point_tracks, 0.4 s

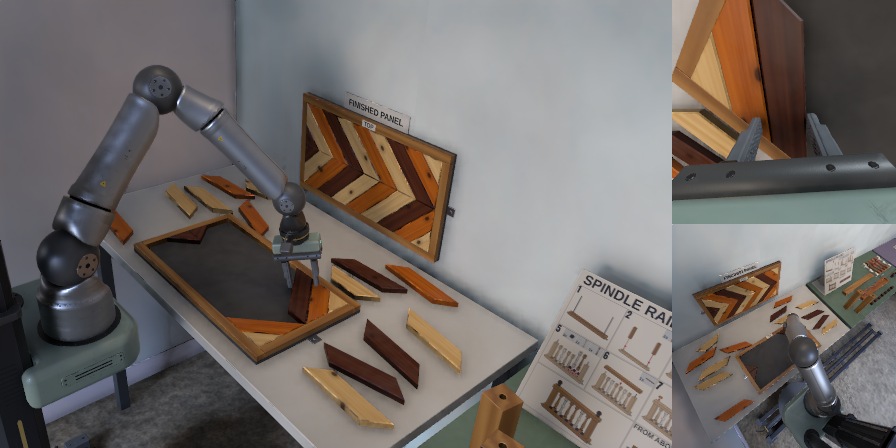R -80 138 1511, 12 87 48, -99 7 11, 53. Base. Camera 888, 6 -87 -49
0: (294.9, 237.4, 1.454)
1: (317.1, 279.0, 1.508)
2: (287.2, 280.9, 1.515)
base: (0.000, 0.000, 0.000)

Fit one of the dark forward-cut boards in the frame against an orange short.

0: (295.7, 237.3, 1.453)
1: (317.9, 278.9, 1.506)
2: (288.1, 280.9, 1.514)
